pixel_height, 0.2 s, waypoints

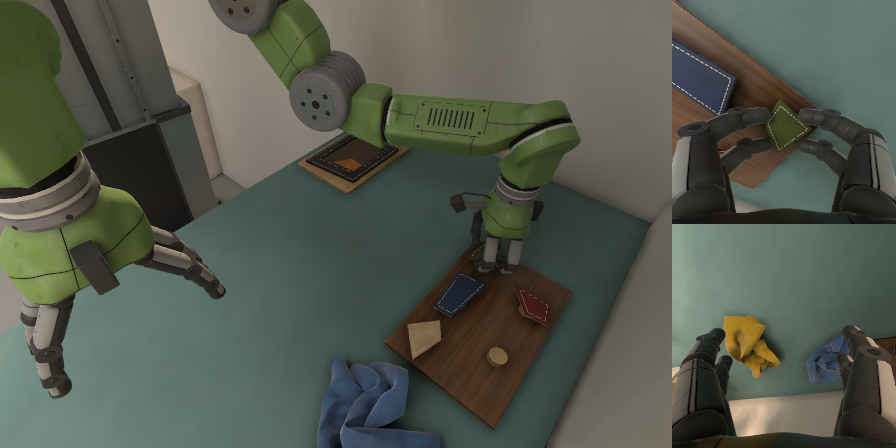R -190 321 191, 0 100 0, 75 0 66, 126, tips 18 -74 147, 18 74 147, -18 74 147, -18 -74 147. L 272 526 439, 0 100 0, 13 0 99, 28, tips 19 21 130, 18 -22 131, -18 -20 131, -18 22 131. Base. Camera 546, 0 71 70, 100 0 0

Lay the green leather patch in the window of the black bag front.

R136317225500500500500 L485256020500500500485t500497499i500509496m500507496r500491496 B500500500
